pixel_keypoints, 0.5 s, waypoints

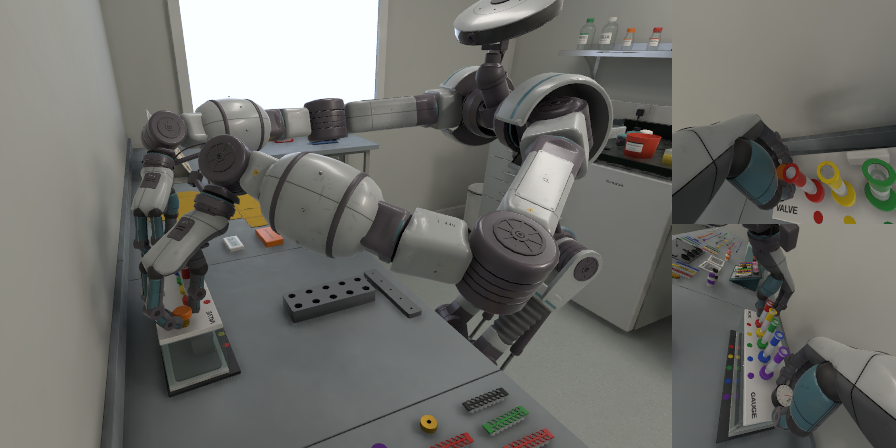R -372 49 871, 0 92 39, -9 39 -92, 31, tips 21 32 153, 34 84 154, 9 84 154. L -255 142 667, 0 92 39, 56 -32 76, 20, tips 22 -38 153, 34 -78 155, 9 -78 154. Base. Camera 544, 1 -92 -40

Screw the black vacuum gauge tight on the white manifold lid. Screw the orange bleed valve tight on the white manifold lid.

R321455502337529490323537513t503528491i498484496m500486495 L336530498355623484339629515t502472490i498515496m499513496 B500500500
